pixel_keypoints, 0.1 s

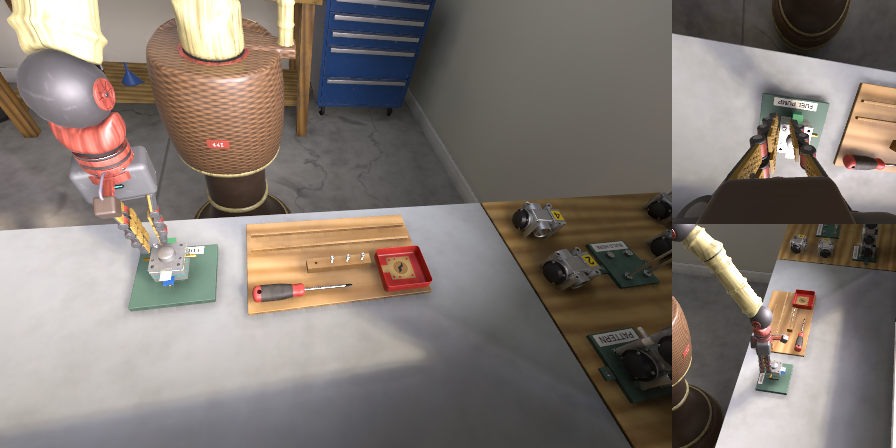R -335 22 566, -12 62 77, 92 -22 32, 18. Camera 601, 13 -62 -77

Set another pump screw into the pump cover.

R291436476304513478328505480
